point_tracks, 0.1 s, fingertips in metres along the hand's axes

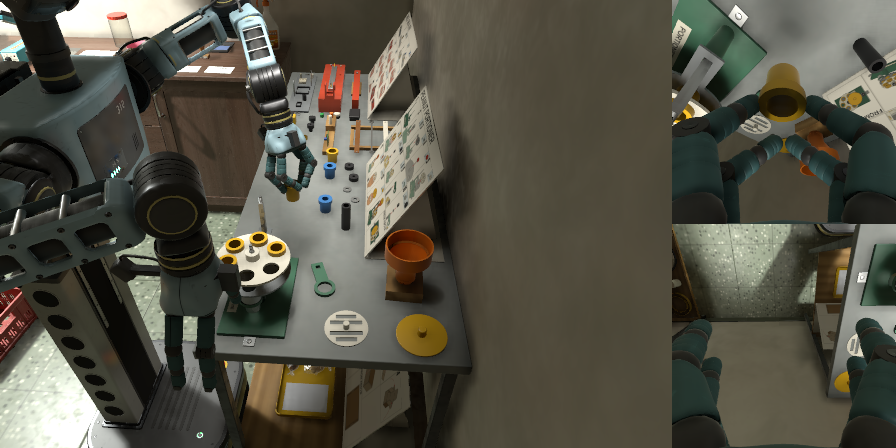R -163 142 586, 0 77 64, 6 -64 77, 112, tips 19 -66 131, 19 66 131, -19 66 131, -19 -66 131. L -87 -88 1006, 23 88 42, 75 -43 51, 32, tips 18 23 131, 19 -25 131, -19 -8 127, -19 9 127. Base. Camera 1631, 0 -77 -64
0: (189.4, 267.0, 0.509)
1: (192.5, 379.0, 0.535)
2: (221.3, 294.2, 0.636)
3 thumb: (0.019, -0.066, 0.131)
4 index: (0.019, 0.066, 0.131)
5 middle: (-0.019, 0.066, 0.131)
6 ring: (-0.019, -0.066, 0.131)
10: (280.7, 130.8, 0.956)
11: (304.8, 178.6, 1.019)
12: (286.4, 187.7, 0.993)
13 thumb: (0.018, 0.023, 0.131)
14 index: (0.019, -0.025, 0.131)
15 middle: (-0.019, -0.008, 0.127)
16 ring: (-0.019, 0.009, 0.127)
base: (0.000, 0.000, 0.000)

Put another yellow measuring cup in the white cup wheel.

0: (189.0, 267.5, 0.508)
1: (192.3, 379.4, 0.535)
2: (221.1, 294.4, 0.636)
10: (264.7, 136.5, 0.888)
11: (289.4, 188.5, 0.948)
12: (275.3, 195.9, 0.928)
13 thumb: (0.018, 0.012, 0.128)
14 index: (0.019, -0.008, 0.126)
